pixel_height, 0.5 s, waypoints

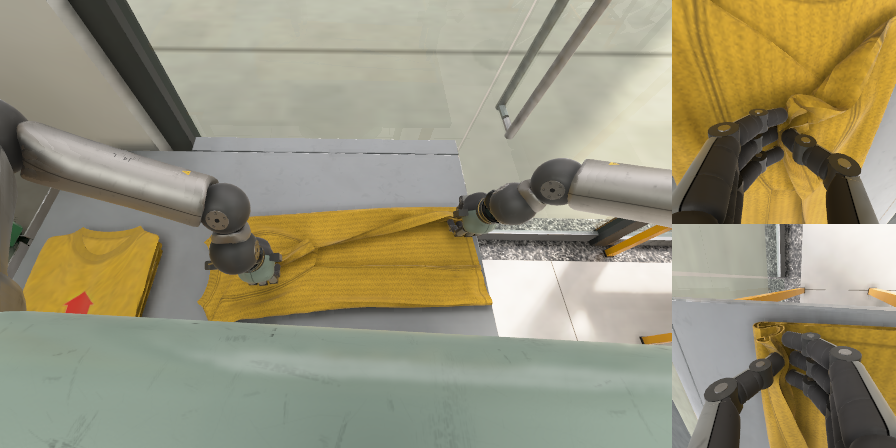R 319 680 375, 0 92 38, 5 38 -92, 4, tips 0 -9 143, 23 7 145, 0 13 147, -23 8 145. L -164 677 248, 0 97 25, -7 -25 97, 1, tips 0 7 143, 23 -6 145, 0 -12 147, -23 -6 145. Base. Head 3 62. Camera 713, 0 88 47, 100 0 0

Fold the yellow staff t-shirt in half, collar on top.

R459218034487500500512t500490502i500509501m500503499r500507501 L266265036491500500511t500510502i500491502m500499499r500491502 B500500500
